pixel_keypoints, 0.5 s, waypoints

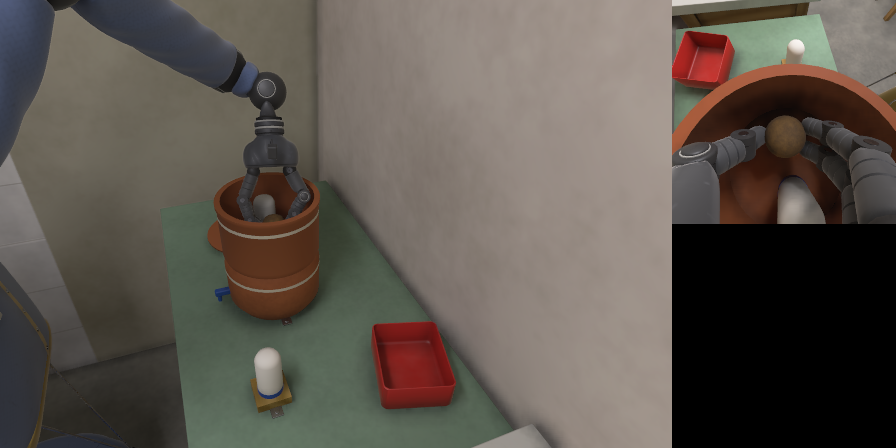R -128 -5 948, 4 99 11, -99 5 -12, 38, tips 0 -31 175, 15 30 177, -15 29 177. Base. Camera 761, 1 -83 -56

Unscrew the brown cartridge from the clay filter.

R423410494447491505427498493t500530488i500477493m500478493 B500500500
